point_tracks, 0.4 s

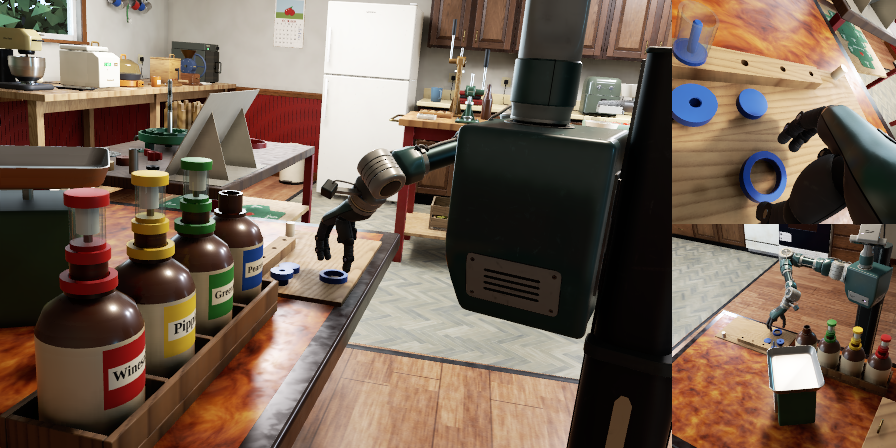R -1 72 1256, -7 97 25, -56 -25 79, 64, tips 15 8 125, 23 87 125, 6 87 125, -10 40 66, -21 39 59. Base. Camera 1202, 7 -96 -25
0: (338.4, 200.9, 1.225)
1: (346.3, 264.8, 1.222)
2: (323.0, 252.7, 1.289)
3: (0.015, 0.008, 0.125)
4: (0.023, 0.087, 0.125)
5: (0.006, 0.087, 0.125)
6: (-0.010, 0.040, 0.066)
7: (-0.021, 0.039, 0.059)
base: (0.000, 0.000, 0.000)

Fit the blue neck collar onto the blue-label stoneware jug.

0: (337.2, 214.1, 1.233)
1: (344.7, 277.6, 1.230)
2: (322.1, 265.1, 1.295)
4: (0.023, 0.086, 0.125)
5: (0.006, 0.086, 0.125)
7: (-0.020, 0.039, 0.060)
